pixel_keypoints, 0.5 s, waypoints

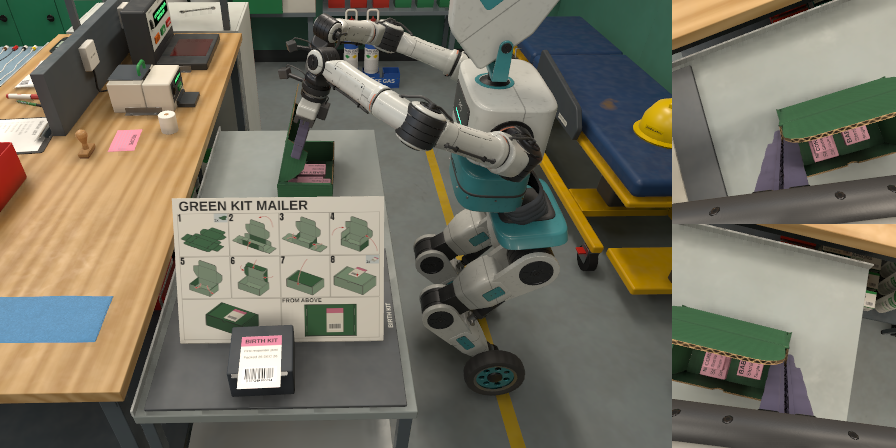R -95 -323 1547, -28 74 60, -8 -65 76, 2. L -102 -186 1378, -28 73 62, 17 -59 79, 2. Base. Camera 1691, 0 -78 -63

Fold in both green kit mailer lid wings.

R498302513476349510477347506 L497355524471402513471407518 B500500500
